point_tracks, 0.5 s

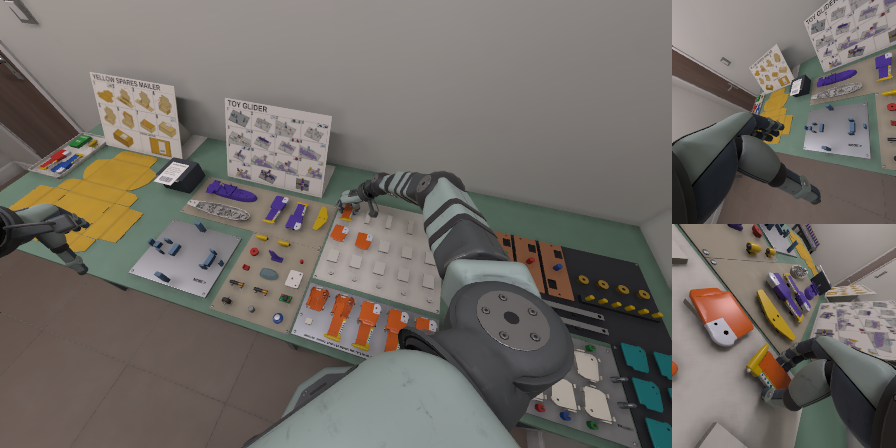R 45 -48 935, -2 52 85, -96 -25 14, 33, tips 12 15 105, 20 60 106, 5 61 105, -8 34 54. L -425 36 416, 0 58 81, 52 69 -50, 81, tips 13 10 103, 18 -89 104, 3 -89 105, -11 -90 102. Base. Head -31 54. Camera 749, 0 -58 -81
0: (349.1, 189.8, 0.833)
1: (353.8, 212.0, 0.931)
2: (340.2, 208.5, 0.938)
3: (0.012, 0.015, 0.105)
4: (0.020, 0.060, 0.106)
5: (0.005, 0.061, 0.105)
6: (-0.008, 0.034, 0.054)
10: (1.1, 196.0, 0.318)
11: (79.7, 268.1, 0.391)
12: (78.9, 223.4, 0.441)
13: (0.013, 0.010, 0.103)
14: (0.018, -0.089, 0.104)
15: (0.003, -0.089, 0.105)
16: (-0.011, -0.090, 0.102)
base: (0.000, 0.000, 0.000)
head: (-0.549, 0.948)

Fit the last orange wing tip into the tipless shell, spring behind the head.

0: (349.3, 186.6, 0.820)
1: (352.1, 208.9, 0.920)
2: (342.4, 206.4, 0.925)
3: (0.014, 0.039, 0.099)
4: (0.018, 0.048, 0.102)
5: (0.005, 0.049, 0.101)
6: (-0.008, 0.034, 0.051)
10: (1.1, 196.0, 0.318)
11: (79.8, 268.1, 0.391)
12: (78.9, 223.3, 0.441)
